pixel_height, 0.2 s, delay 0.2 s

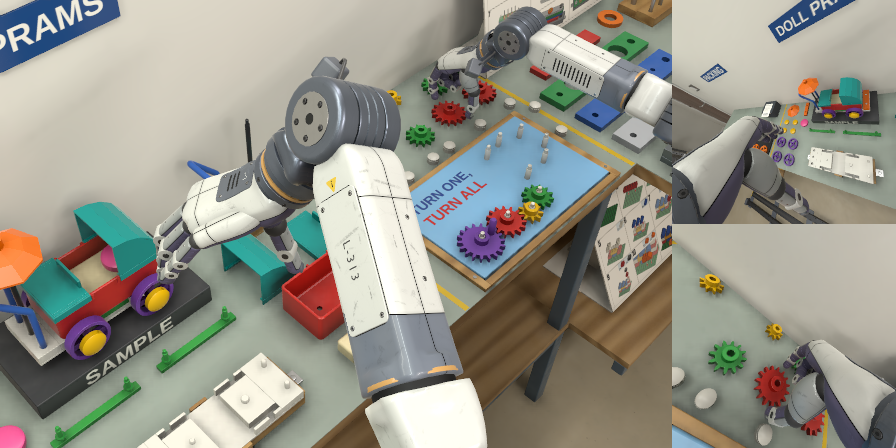R 230 1044 1281, 0 100 -1, -74 1 67, 43, tips 15 7 124, 15 86 125, 6 43 74, -10 40 66, -21 39 60. L -91 655 560, 0 100 0, 100 0 -9, 96, tips 15 12 123, 21 -106 124, 4 -106 125, -13 -107 122, -28 -104 102. Base. Camera 1074, 1 73 68, 100 -1 0

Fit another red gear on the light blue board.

R450109012501500501492t500505500i500493500m500500500r500500500l500500500 L233258420 B500500500
